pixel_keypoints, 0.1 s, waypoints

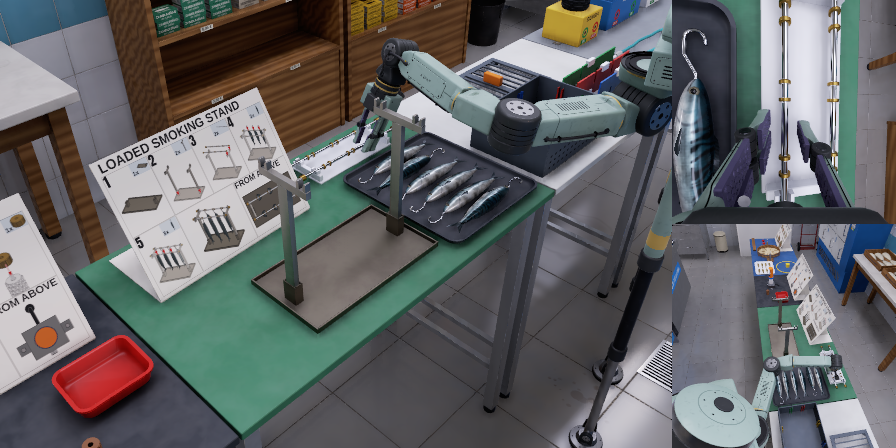R 73 -215 1750, -33 79 52, -69 -58 44, 30. Base. Camera 947, -2 -79 -61

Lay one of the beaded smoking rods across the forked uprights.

R543319503533386502519371502 B500500500
